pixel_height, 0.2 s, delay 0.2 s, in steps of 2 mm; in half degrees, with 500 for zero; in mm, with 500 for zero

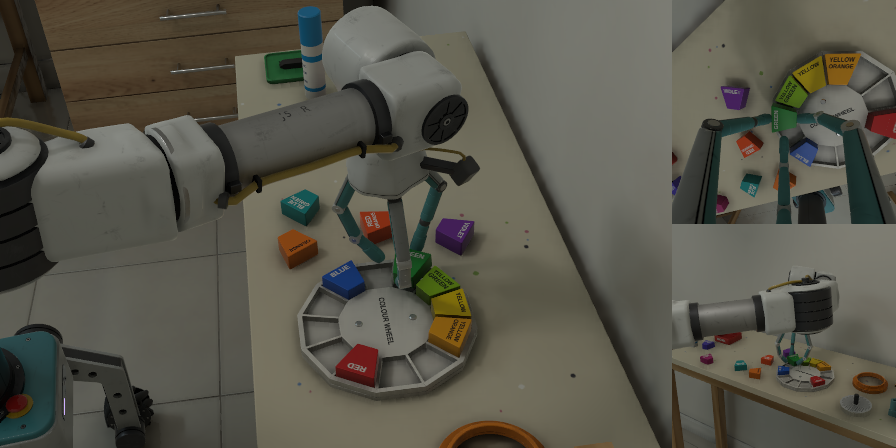R 30 694 735, 6 99 16, -79 14 -60, 38, tips 0 -27 199, 23 14 200, -19 11 198. Camera 1513, -4 65 76, 100 6 0

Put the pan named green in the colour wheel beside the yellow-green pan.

R396264406493499503485t500504499i496495499m500500500
